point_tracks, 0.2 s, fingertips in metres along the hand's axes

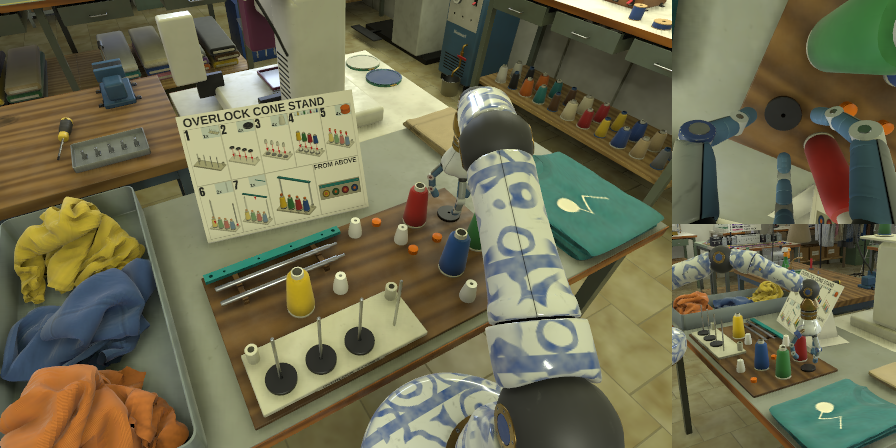R 289 -64 1012, 1 72 70, -89 33 -32, 69, tips 0 -43 147, 37 21 147, -37 21 147. Base. Camera 732, -1 -72 -70
0: (461.6, 157.1, 0.929)
1: (465.7, 191.9, 1.027)
2: (437.0, 202.9, 0.998)
3 thumb: (0.000, -0.043, 0.147)
4 index: (0.037, 0.021, 0.147)
5 middle: (-0.037, 0.021, 0.147)
base: (0.000, 0.000, 0.000)

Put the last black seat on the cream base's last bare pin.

0: (460.0, 164.8, 0.943)
1: (464.2, 198.4, 1.042)
2: (435.8, 209.4, 1.012)
5 middle: (-0.037, 0.022, 0.147)
